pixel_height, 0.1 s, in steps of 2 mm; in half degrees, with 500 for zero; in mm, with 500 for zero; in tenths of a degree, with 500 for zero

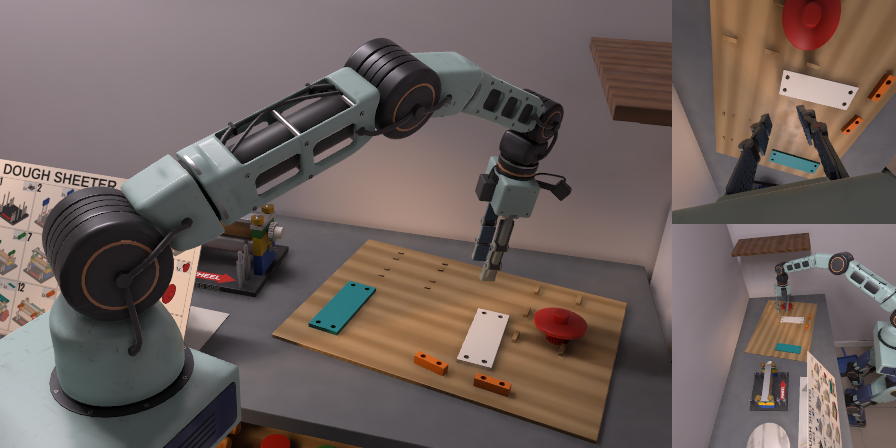R 278 576 1051, -12 98 14, 7 15 -99, 46. Base. Camera 1509, 1 44 90, 100 -2 0

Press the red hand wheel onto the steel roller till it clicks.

R513265466494505482500 B500500500
